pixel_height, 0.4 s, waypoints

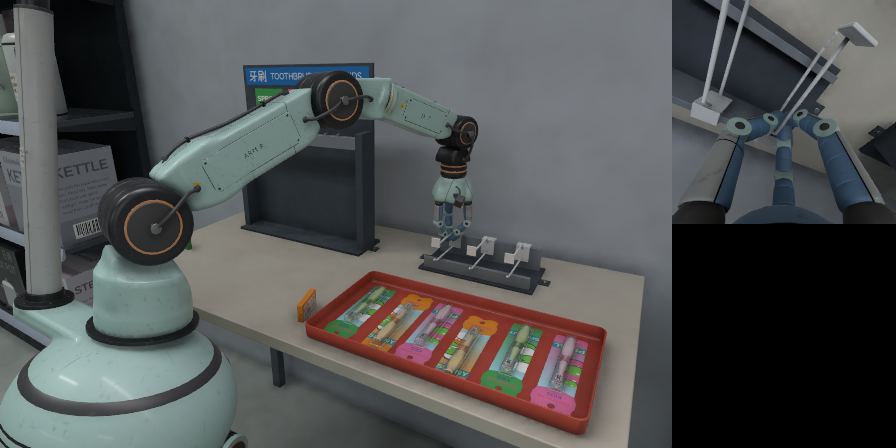R 265 424 1057, 1 100 1, -83 0 55, 0, tips 0 -7 146, 6 3 147, -6 3 147. Base. Camera 493, -1 34 94, 100 3 0

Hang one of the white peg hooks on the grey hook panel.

R449232074t500508495i488493492m512493492 B500500500
